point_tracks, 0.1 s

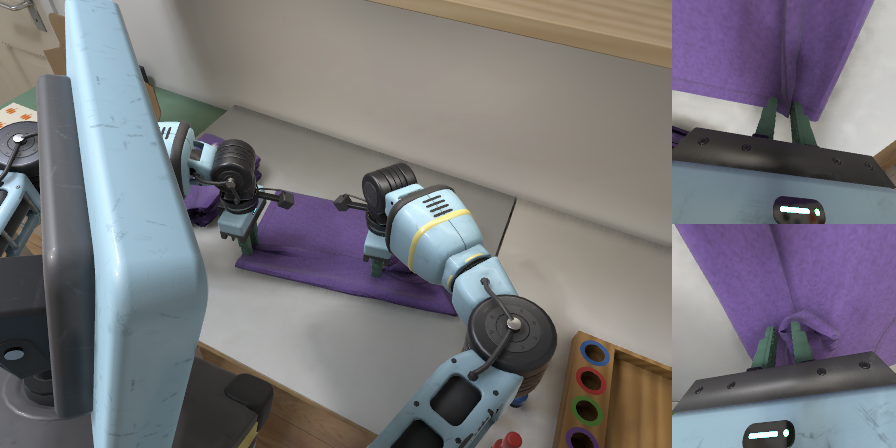R 83 82 896, -2 67 74, 27 -71 65, 22. L -176 41 931, -1 67 74, -27 71 -65, 20. Base. Camera 743, 2 -67 -74
0: (383.6, 223.4, 0.808)
1: (375.1, 272.7, 0.883)
2: (379.5, 256.5, 0.910)
10: (240.6, 202.0, 0.842)
11: (245.0, 250.7, 0.918)
12: (252.8, 236.1, 0.944)
base: (0.000, 0.000, 0.000)

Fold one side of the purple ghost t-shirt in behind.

0: (383.5, 223.4, 0.808)
1: (375.2, 271.7, 0.884)
2: (379.1, 257.4, 0.908)
10: (240.6, 201.9, 0.841)
11: (245.5, 249.8, 0.919)
12: (252.3, 237.0, 0.942)
